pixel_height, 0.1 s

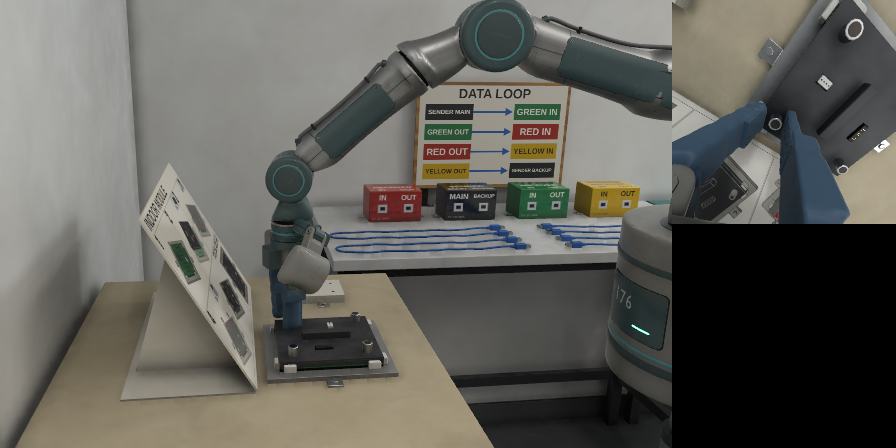R -69 461 1057, 0 100 0, 48 0 -87, 23. Base. Camera 498, 0 27 96, 100 -2 0

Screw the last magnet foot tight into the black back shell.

R292318038500442500500 B500500500
